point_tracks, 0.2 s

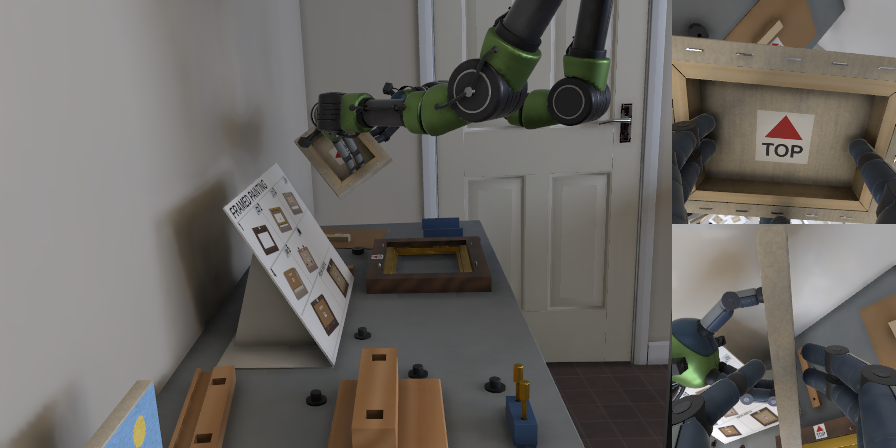R 68 -216 1577, -83 56 -5, 23 42 88, 31, tips 0 -25 145, 12 23 147, -12 23 146. L 12 -176 1566, 22 42 88, -54 -70 47, 114, tips 0 65 146, 12 -66 147, -12 -66 147. Base. Camera 476, -6 -97 -24
0: (405.5, 103.1, 1.582)
1: (361.6, 125.4, 1.555)
2: (365.8, 137.0, 1.599)
3: (0.000, -0.025, 0.145)
4: (0.012, 0.023, 0.147)
5: (-0.012, 0.023, 0.146)
10: (328.0, 118.9, 1.460)
11: (324.7, 129.7, 1.598)
12: (355.8, 166.6, 1.534)
13: (0.000, 0.065, 0.146)
14: (0.012, -0.066, 0.147)
15: (-0.012, -0.066, 0.147)
base: (0.000, 0.000, 0.000)

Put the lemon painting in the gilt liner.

0: (413.7, 98.6, 1.584)
1: (370.1, 121.2, 1.556)
2: (374.1, 132.8, 1.601)
3: (0.000, -0.024, 0.145)
10: (328.3, 119.1, 1.460)
11: (323.6, 128.3, 1.600)
12: (357.5, 168.5, 1.531)
13: (0.000, 0.085, 0.139)
14: (0.012, -0.077, 0.143)
15: (-0.012, -0.078, 0.143)
